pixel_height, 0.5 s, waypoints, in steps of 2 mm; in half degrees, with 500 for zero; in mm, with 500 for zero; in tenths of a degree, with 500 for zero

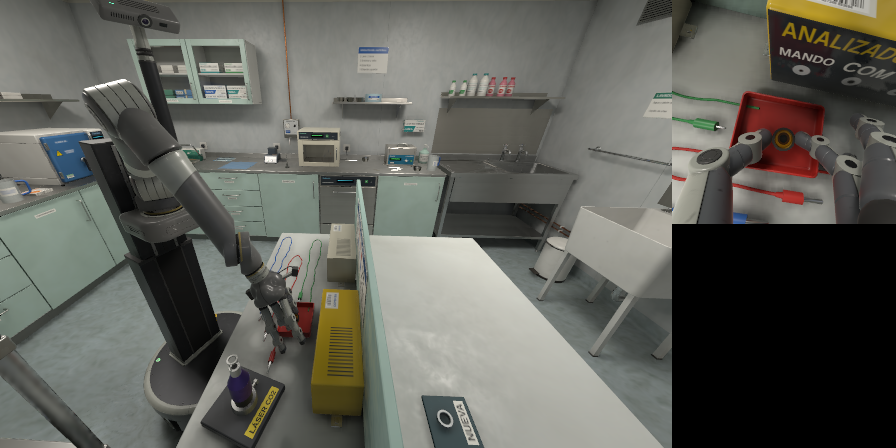R -129 595 527, 46 89 -1, 10 -6 -99, 29, tips 0 -28 175, 30 94 176, 0 24 178, -30 95 176. Base. Camera 1506, 0 46 89, 100 -1 0

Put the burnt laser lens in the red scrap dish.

R292315456500500500505t500498500i500525485m500504500r500522487 B500500500
